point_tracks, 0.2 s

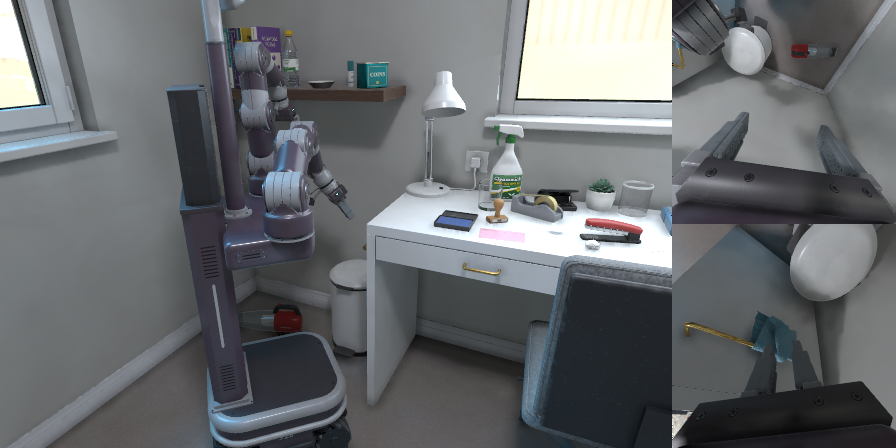R 53 -37 1630, 58 75 31, -25 -19 95, 25. L -193 -342 1636, 11 78 62, -95 -9 29, 94. Camera 1252, -3 -93 -37
0: (330.6, 189.5, 1.593)
1: (350.3, 214.6, 1.608)
2: (347.1, 212.6, 1.651)
10: (279.3, 105.8, 1.562)
11: (271.9, 134.7, 1.652)
12: (298.9, 135.6, 1.620)

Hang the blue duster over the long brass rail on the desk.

done
